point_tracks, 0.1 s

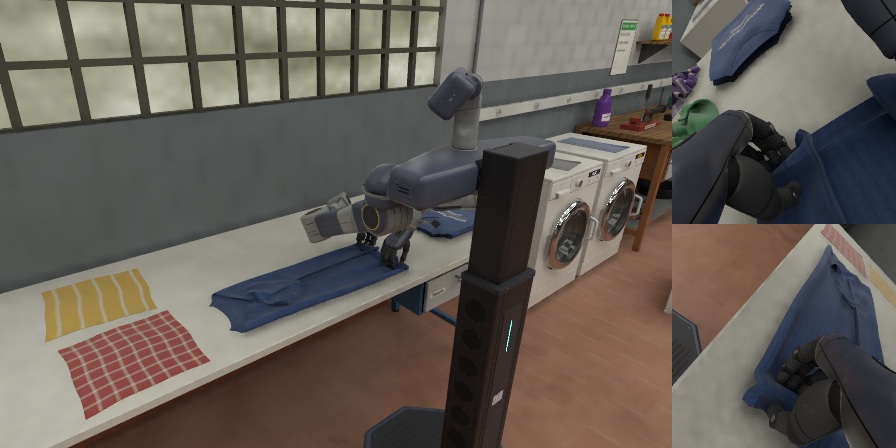R 223 147 1662, -2 92 38, -78 22 -58, 23, tips 16 31 122, 21 68 125, 4 70 124, -12 67 122, -28 69 110. L 118 90 1792, 2 91 41, -79 27 -56, 27, tips 16 -29 123, 21 -70 124, 4 -72 124, -13 -68 122, -28 -70 109. Base. Camera 1611, 0 -92 -40
0: (398.8, 233.3, 1.616)
1: (400.6, 261.9, 1.675)
2: (392.1, 265.2, 1.650)
3: (0.016, 0.031, 0.122)
4: (0.021, 0.068, 0.125)
5: (0.004, 0.070, 0.124)
6: (-0.012, 0.067, 0.122)
7: (-0.028, 0.069, 0.110)
10: (365.4, 218.0, 1.743)
11: (360.5, 247.8, 1.779)
12: (369.5, 244.3, 1.805)
13: (0.016, -0.029, 0.123)
14: (0.021, -0.070, 0.124)
15: (0.004, -0.072, 0.124)
16: (-0.013, -0.068, 0.122)
17: (-0.028, -0.070, 0.109)
base: (0.000, 0.000, 0.000)

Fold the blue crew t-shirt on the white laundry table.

0: (398.6, 233.9, 1.618)
1: (401.3, 262.1, 1.679)
2: (391.1, 266.1, 1.649)
3: (0.016, 0.023, 0.124)
4: (0.021, 0.071, 0.126)
5: (0.004, 0.072, 0.125)
6: (-0.012, 0.071, 0.122)
7: (-0.028, 0.073, 0.110)
10: (365.0, 218.5, 1.742)
11: (359.5, 248.6, 1.777)
12: (369.7, 244.6, 1.806)
13: (0.016, -0.023, 0.124)
14: (0.021, -0.072, 0.125)
15: (0.004, -0.073, 0.125)
16: (-0.013, -0.072, 0.122)
17: (-0.028, -0.074, 0.109)
